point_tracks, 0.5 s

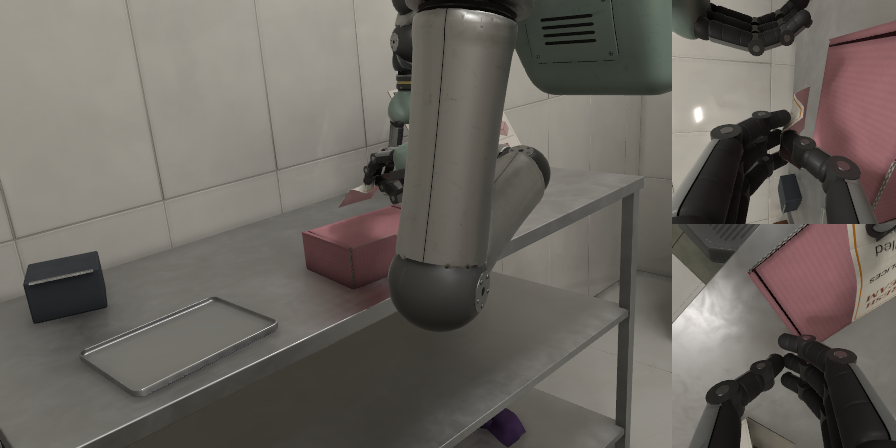R 149 -110 1215, 5 96 27, -100 6 -5, 0, tips 0 -8 145, 23 4 146, 0 6 147, -23 2 146. L 77 -82 1093, -51 5 86, 23 97 8, 0, tips 0 6 144, 23 -3 145, 0 -7 147, -23 1 145. Base. Camera 1214, -10 -95 -29
0: (411.4, 103.0, 1.183)
1: (417.5, 165.8, 1.216)
2: (407.2, 166.4, 1.215)
3: (0.000, -0.008, 0.145)
4: (0.023, 0.004, 0.146)
5: (0.000, 0.006, 0.147)
6: (-0.023, 0.002, 0.146)
10: (423.1, 167.2, 0.990)
11: (380.8, 181.4, 1.094)
12: (378.3, 170.1, 1.093)
13: (0.000, 0.006, 0.144)
14: (0.023, -0.003, 0.145)
15: (0.000, -0.007, 0.147)
16: (-0.023, 0.001, 0.145)
base: (0.000, 0.000, 0.000)

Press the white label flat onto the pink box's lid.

0: (411.5, 103.0, 1.183)
1: (417.5, 165.8, 1.216)
2: (407.2, 166.4, 1.215)
3: (0.000, -0.006, 0.143)
5: (0.000, 0.002, 0.146)
6: (-0.023, 0.003, 0.146)
10: (442.7, 164.3, 0.997)
11: (398.2, 178.4, 1.100)
12: (395.6, 167.2, 1.099)
13: (0.000, -0.002, 0.141)
14: (0.023, -0.002, 0.145)
15: (0.000, 0.004, 0.143)
